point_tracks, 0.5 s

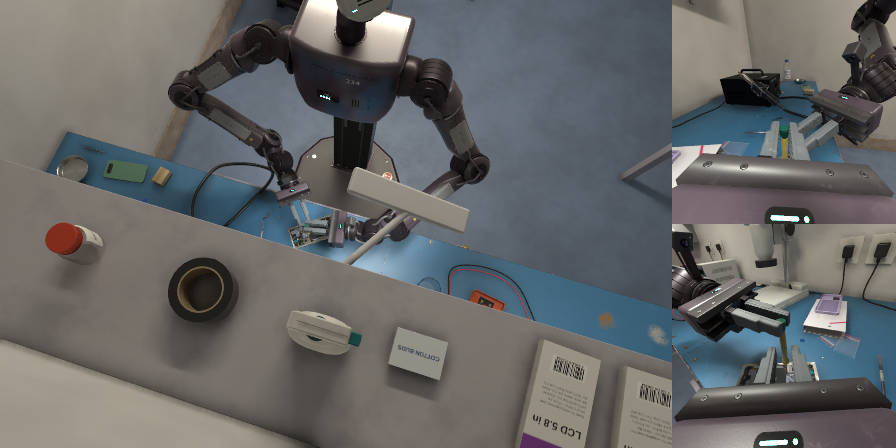R -105 -8 1423, 36 93 7, -92 37 -11, 20. L -89 8 1383, -99 -8 14, 13 -91 39, 13. Base. Camera 1459, 0 -28 -96
0: (289.4, 186.3, 1.415)
1: (308.6, 218.3, 1.425)
2: (297.2, 222.8, 1.421)
10: (344.5, 228.6, 1.366)
11: (308.0, 220.8, 1.389)
12: (306.3, 230.2, 1.376)
base: (0.000, 0.000, 0.000)

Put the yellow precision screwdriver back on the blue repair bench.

0: (289.4, 186.3, 1.416)
1: (308.6, 218.3, 1.425)
2: (297.2, 222.8, 1.421)
10: (344.3, 228.9, 1.369)
11: (307.5, 222.9, 1.390)
12: (306.5, 228.7, 1.382)
